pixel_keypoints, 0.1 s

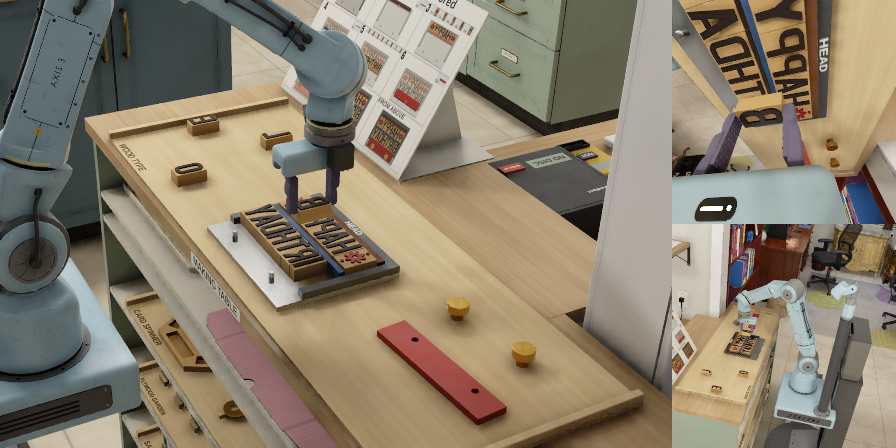R -12 -39 1557, -3 86 50, 88 -22 43, 50. Camera 860, 3 -86 -51

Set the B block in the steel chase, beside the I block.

R497371475476497476514484474
